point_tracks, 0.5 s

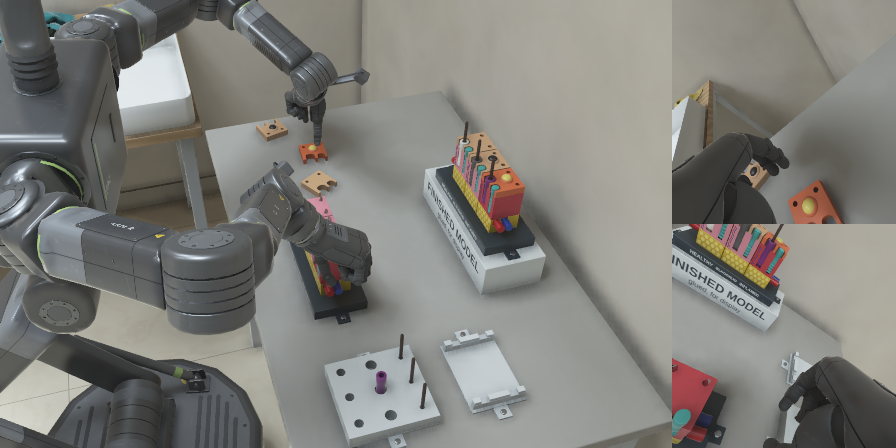R 16 89 1227, 3 73 68, 99 -9 5, 17, tips 15 24 124, 15 70 125, 7 43 74, -10 40 66, -22 41 58. L -50 -212 1648, 1 74 67, 23 66 -72, 72, tips 15 -3 124, 24 -90 126, 7 -90 125, -10 -40 66, -22 -39 59. Base. Camera 1037, -1 -73 -68
0: (343.0, 223.4, 1.146)
1: (333.4, 278.1, 1.226)
2: (356.0, 276.0, 1.228)
3: (0.015, 0.024, 0.124)
4: (0.015, 0.070, 0.125)
5: (0.007, 0.043, 0.074)
6: (-0.010, 0.040, 0.066)
7: (-0.022, 0.041, 0.058)
10: (310.6, 79.7, 1.567)
11: (316.6, 138.9, 1.615)
12: (308.0, 115.3, 1.682)
13: (0.015, -0.003, 0.124)
14: (0.024, -0.090, 0.126)
15: (0.007, -0.090, 0.125)
16: (-0.010, -0.040, 0.066)
17: (-0.022, -0.039, 0.059)
base: (0.000, 0.000, 0.000)

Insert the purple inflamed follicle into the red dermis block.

0: (378.7, 302.2, 1.080)
1: (365.1, 353.2, 1.162)
2: (388.9, 353.9, 1.160)
6: (-0.010, 0.040, 0.065)
7: (-0.022, 0.040, 0.058)
10: (310.6, 80.0, 1.567)
11: (316.6, 139.2, 1.615)
12: (308.1, 115.5, 1.682)
17: (-0.021, -0.040, 0.058)
